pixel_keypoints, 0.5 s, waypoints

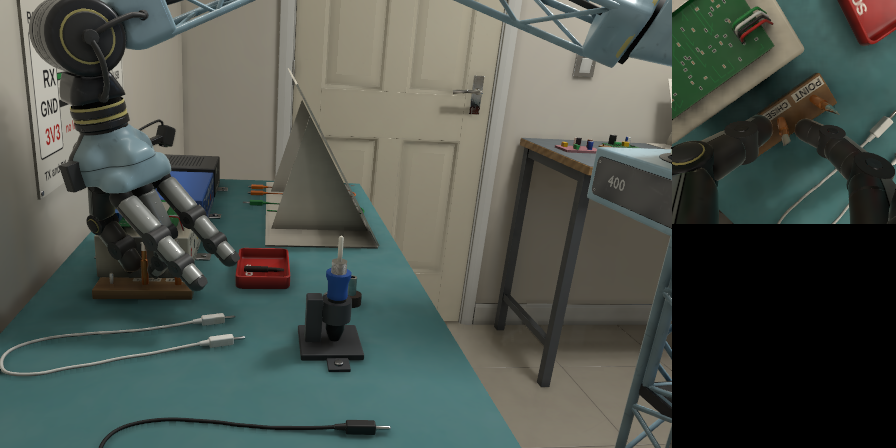R -249 46 726, 11 90 43, 86 13 -49, 20, tips 0 -23 176, 30 123 159, 0 20 178, -30 125 157. Camera 1186, 6 -95 -31

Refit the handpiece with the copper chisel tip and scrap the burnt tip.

R281420501299547498315553505t500505500i500503498m500494500r500499500
